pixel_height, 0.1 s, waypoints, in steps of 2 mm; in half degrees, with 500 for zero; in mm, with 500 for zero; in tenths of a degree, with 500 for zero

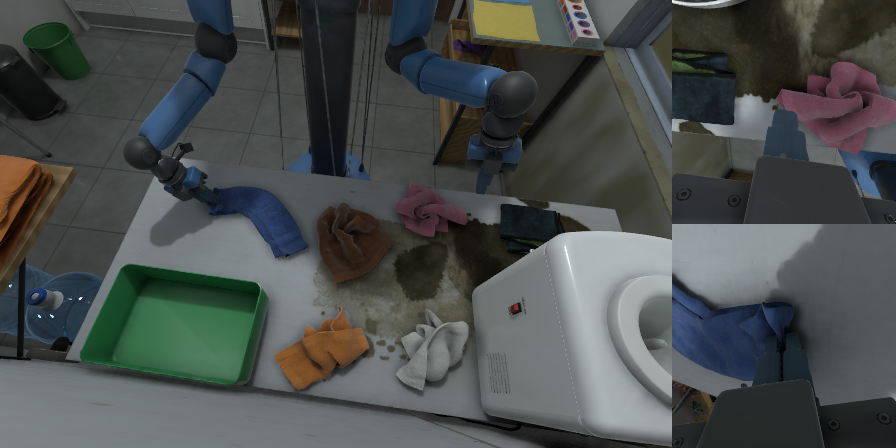R -338 770 469, 41 91 1, -91 41 -3, 6. L 348 587 403, 15 97 -20, -93 20 29, 0. Base. Camera 1540, 2 89 46, 100 -2 0

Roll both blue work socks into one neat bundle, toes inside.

R212198387500500505494 L480185476501501501500 B500500500
